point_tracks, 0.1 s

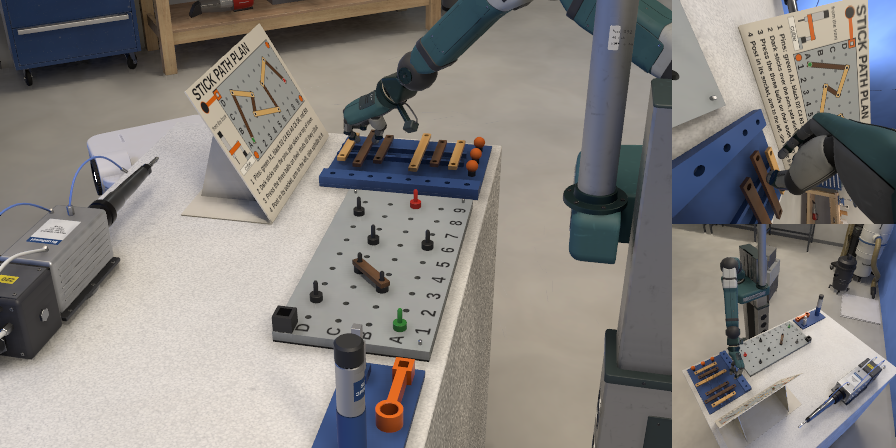R 62 -178 1913, 11 48 87, -99 -5 16, 11, tips 15 28 125, 16 66 125, 6 43 74. Base. Camera 1774, -4 -87 -49
0: (359.6, 102.3, 1.809)
1: (372.4, 137.2, 1.911)
2: (357.3, 136.7, 1.916)
3: (0.015, 0.028, 0.125)
4: (0.016, 0.066, 0.125)
5: (0.006, 0.043, 0.074)
base: (0.000, 0.000, 0.000)

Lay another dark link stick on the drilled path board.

0: (358.0, 92.2, 1.859)
1: (372.0, 127.4, 1.959)
2: (357.5, 126.5, 1.965)
3: (0.015, 0.028, 0.124)
4: (0.015, 0.066, 0.125)
5: (0.007, 0.044, 0.074)
